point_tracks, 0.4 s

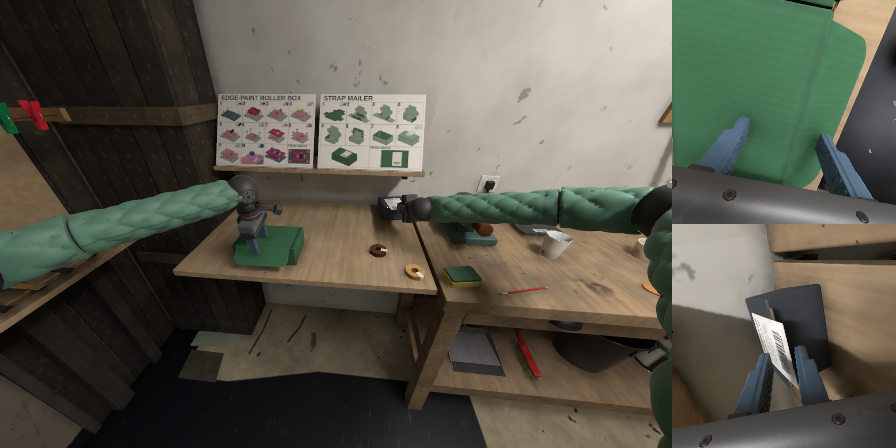R 284 -71 990, -10 -9 99, 4 99 10, 24. L -260 64 769, 1 76 65, -9 65 -76, 70. Base. Head -8 31. Camera 540, 0 -85 -52
0: (411.1, 207.7, 0.871)
1: (399.3, 202.0, 0.988)
2: (399.5, 212.0, 0.992)
10: (250.4, 214.2, 0.691)
11: (254.6, 251.4, 0.735)
12: (263.6, 232.7, 0.803)
base: (0.000, 0.000, 0.000)
head: (-0.141, 0.540)

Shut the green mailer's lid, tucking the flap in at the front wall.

0: (410.2, 204.9, 0.878)
1: (398.6, 199.6, 0.995)
2: (398.8, 209.6, 0.999)
10: (251.3, 215.7, 0.696)
11: (255.1, 252.9, 0.738)
12: (264.3, 234.5, 0.807)
head: (-0.138, 0.540)
